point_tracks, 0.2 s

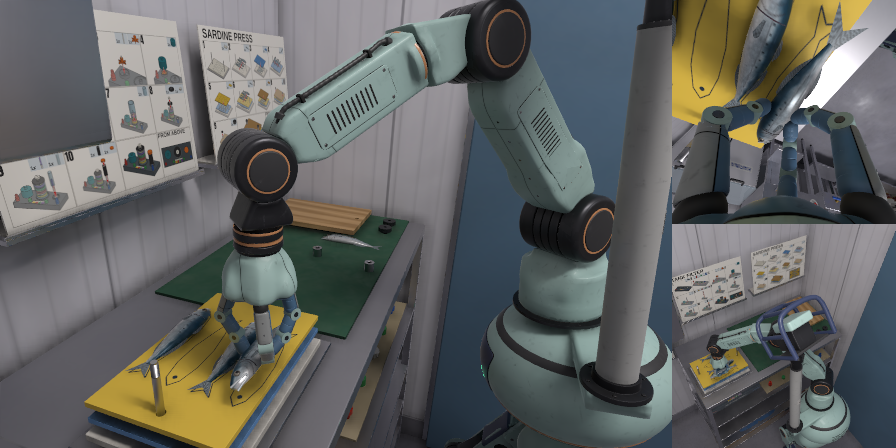R -100 167 568, -4 93 35, 95 15 -28, 20, tips 0 -25 146, 8 12 142, -6 13 141. Base. Camera 1381, 4 -93 -36
0: (258.1, 267.7, 0.525)
1: (246.5, 344.9, 0.573)
2: (273.6, 351.9, 0.562)
3: (0.000, -0.025, 0.146)
4: (0.008, 0.012, 0.142)
5: (-0.006, 0.013, 0.141)
base: (0.000, 0.000, 0.000)

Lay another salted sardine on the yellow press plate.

0: (257.4, 276.4, 0.534)
1: (250.8, 353.2, 0.579)
2: (267.8, 357.3, 0.573)
3: (0.000, -0.010, 0.140)
4: (0.006, 0.003, 0.139)
5: (-0.005, 0.003, 0.138)
